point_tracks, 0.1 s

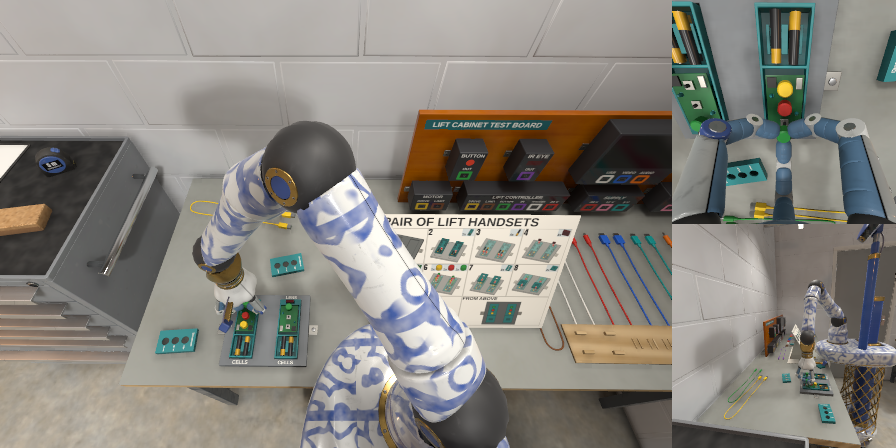R -218 196 780, 0 58 81, -86 -41 29, 12, tips 0 -14 132, 12 6 132, -12 7 132. Base. Camera 794, 0 -58 -82
0: (232.8, 282.2, 0.682)
1: (250.7, 306.8, 0.775)
2: (240.5, 300.5, 0.784)
3: (0.000, -0.014, 0.132)
4: (0.012, 0.006, 0.132)
5: (-0.012, 0.007, 0.132)
base: (0.000, 0.000, 0.000)

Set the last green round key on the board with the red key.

0: (233.2, 282.4, 0.683)
1: (248.9, 305.6, 0.778)
2: (242.5, 301.6, 0.784)
3: (0.000, -0.011, 0.130)
4: (0.008, 0.005, 0.129)
5: (-0.008, 0.004, 0.129)
